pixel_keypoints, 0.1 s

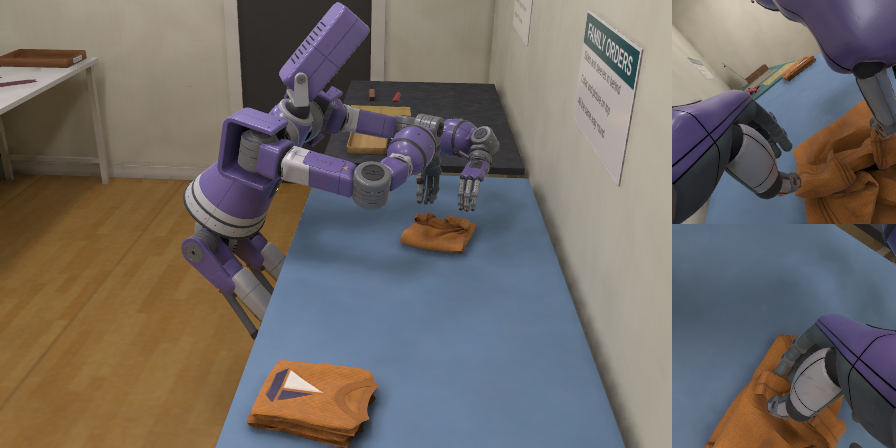R 247 -74 2103, -14 99 4, 33 0 94, 27, tips 14 26 125, 21 68 125, 4 68 125, -13 68 121. L 366 -52 2065, -13 99 6, 33 -2 94, 27, tips 15 -26 125, 21 -68 125, 4 -68 125, -13 -69 122. Base. Camera 1720, 0 -91 -42

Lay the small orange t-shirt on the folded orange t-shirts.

R589391489581454491584453495t500498500i500501500m500500500r500502500 L633401490628463496625464493t500502500i500498500m500498500r500499500 B500500500
